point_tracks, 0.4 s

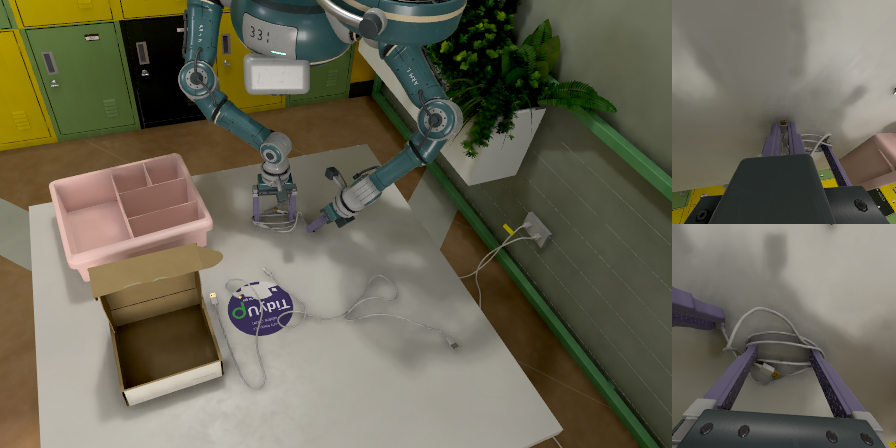R -160 -17 1372, -11 68 72, -98 6 -20, 76. L -57 6 1359, -54 36 76, -67 35 -65, 10. Camera 1762, 10 -68 -72
0: (274.0, 182.3, 1.285)
1: (291.4, 215.5, 1.382)
2: (254.2, 217.7, 1.362)
10: (338.5, 207.5, 1.268)
11: (308.6, 227.6, 1.349)
12: (316.8, 223.4, 1.369)

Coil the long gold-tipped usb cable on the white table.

0: (274.5, 182.5, 1.285)
1: (291.4, 212.9, 1.388)
2: (255.2, 220.8, 1.355)
10: (346.8, 209.3, 1.259)
11: (315.1, 230.4, 1.335)
12: (320.6, 228.2, 1.350)
